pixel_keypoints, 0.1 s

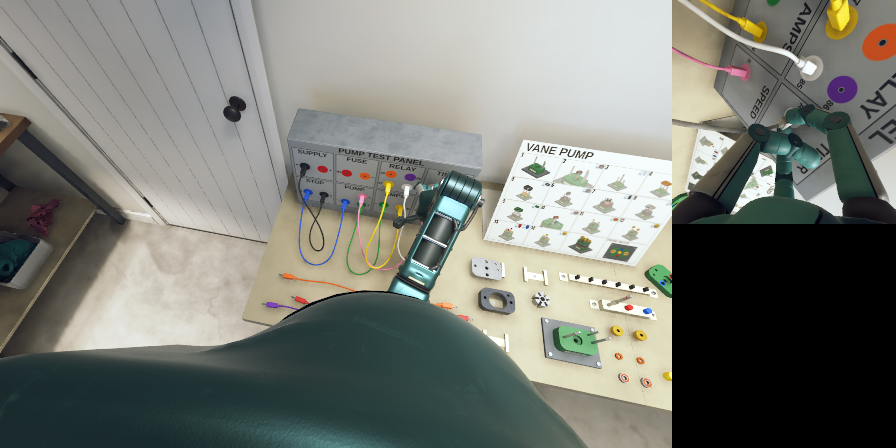R 241 -73 809, 15 -36 92, 13 -92 -38, 20, tips 0 29 107, 10 6 147, -13 7 149. Base. Head 18 61. Camera 1713, 0 -49 -87

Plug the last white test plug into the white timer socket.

R601470510594455505597440512i485491490m518490489 B500500500 E499500
